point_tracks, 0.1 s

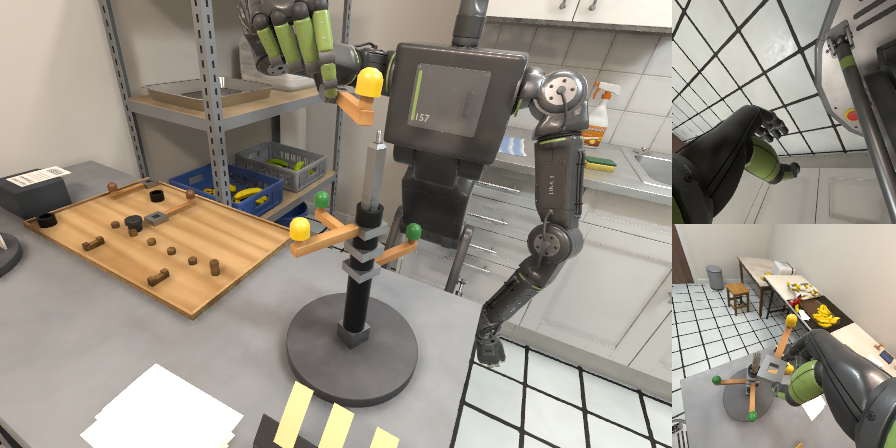R -11 -161 397, 27 80 53, 20 49 -85, 21, tips 14 22 124, 14 71 125, 7 45 63, -10 43 56, -22 42 51. L 480 389 1106, 41 7 91, -8 -99 11, 50, tips 15 -14 125, 21 -79 126, 4 -80 125, -12 -80 122, -28 -82 109. Base. Camera 1327, 7 -86 -51
0: (290.2, -40.9, 0.333)
1: (322.5, 82.0, 0.414)
2: (328.8, 87.1, 0.380)
3: (0.014, 0.022, 0.124)
4: (0.014, 0.071, 0.125)
5: (0.007, 0.045, 0.063)
6: (-0.010, 0.043, 0.056)
7: (-0.022, 0.042, 0.051)
10: (483.0, 353.9, 0.996)
11: (482.2, 332.3, 1.109)
12: (484.8, 354.6, 1.102)
13: (0.015, -0.014, 0.125)
14: (0.021, -0.079, 0.126)
15: (0.004, -0.080, 0.125)
16: (-0.012, -0.080, 0.122)
17: (-0.028, -0.082, 0.109)
base: (0.000, 0.000, 0.000)

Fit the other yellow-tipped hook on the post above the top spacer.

0: (289.7, -41.4, 0.334)
1: (323.2, 82.4, 0.408)
2: (327.1, 85.5, 0.387)
3: (0.016, 0.050, 0.116)
4: (0.019, 0.043, 0.116)
6: (-0.011, 0.044, 0.055)
10: (482.9, 353.7, 0.996)
11: (482.1, 332.2, 1.109)
12: (484.7, 354.4, 1.102)
13: (0.015, -0.014, 0.124)
15: (0.004, -0.079, 0.125)
16: (-0.012, -0.079, 0.122)
base: (0.007, -0.040, 0.108)
